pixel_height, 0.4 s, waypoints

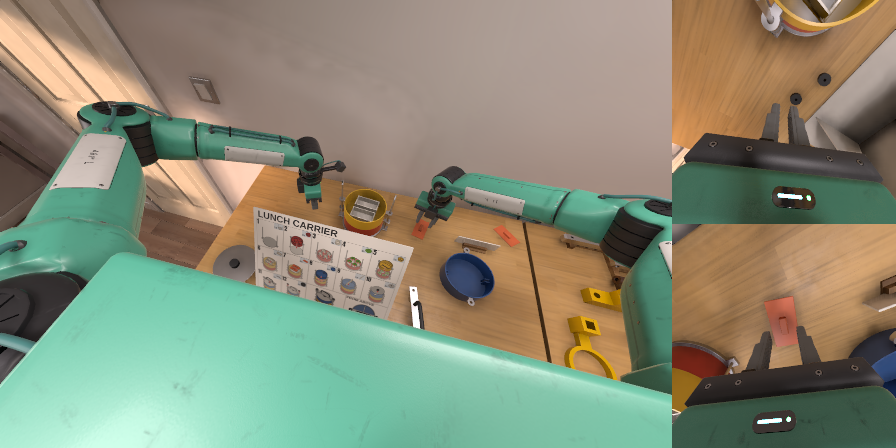R 324 685 449, 0 100 -1, 86 0 -51, 36. L -74 608 473, 0 100 0, 13 0 -99, 13. Base. Camera 740, 0 84 54, 100 0 0

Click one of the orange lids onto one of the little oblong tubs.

R421226021501498500500 L314203132 B500500500
